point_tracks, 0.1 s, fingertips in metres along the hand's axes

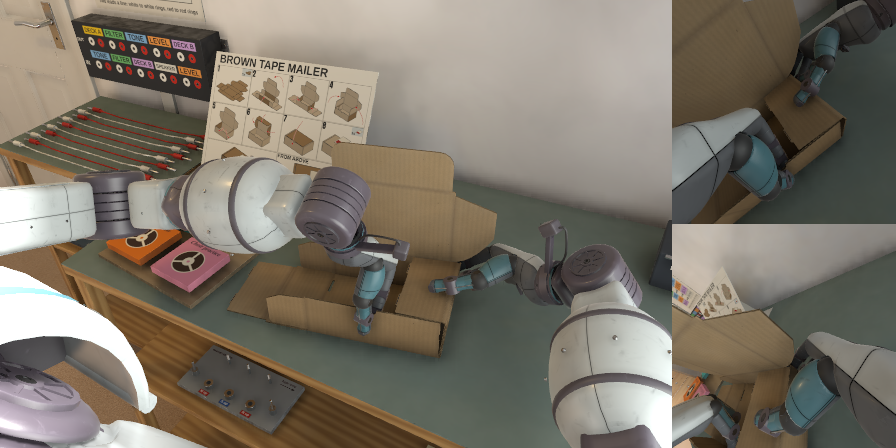R 185 99 949, -89 32 32, 22 -30 93, 50, tips 41 10 153, 21 105 154, 9 56 79. L 54 152 910, -5 93 37, -44 31 -84, 0, tips 21 -40 152, 26 -57 151, 6 -57 150. Base. Camera 710, -6 -80 -59
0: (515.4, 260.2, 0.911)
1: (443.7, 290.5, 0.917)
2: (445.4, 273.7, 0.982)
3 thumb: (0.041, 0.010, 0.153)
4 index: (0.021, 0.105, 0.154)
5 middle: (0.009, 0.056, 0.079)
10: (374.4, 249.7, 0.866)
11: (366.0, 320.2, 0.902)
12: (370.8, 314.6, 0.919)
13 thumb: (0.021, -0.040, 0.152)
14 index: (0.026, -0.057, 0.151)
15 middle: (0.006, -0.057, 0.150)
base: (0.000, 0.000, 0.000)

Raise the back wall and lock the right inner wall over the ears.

0: (514.6, 253.0, 0.908)
1: (445.6, 286.9, 0.924)
2: (446.5, 274.0, 0.972)
3 thumb: (0.023, 0.026, 0.153)
4 index: (0.022, 0.091, 0.154)
10: (375.8, 254.5, 0.872)
11: (366.9, 324.2, 0.908)
12: (371.7, 318.6, 0.925)
13 thumb: (0.024, -0.068, 0.142)
14 index: (0.028, -0.046, 0.146)
